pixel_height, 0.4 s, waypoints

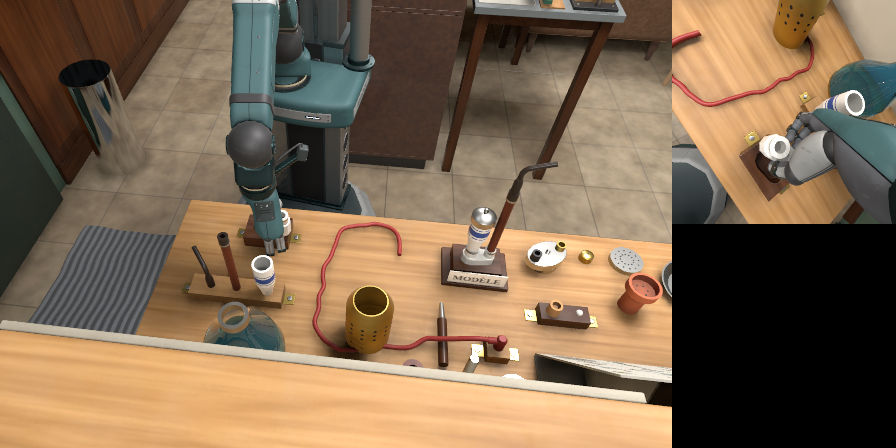R -124 758 634, -9 80 59, 13 60 -79, 22, tips 17 35 124, 23 71 99, 5 72 104. Base. Camera 832, 0 77 64, 100 -1 0

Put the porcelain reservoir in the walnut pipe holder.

R266214069500537500485t502512496i500497499m500498500 B500500500
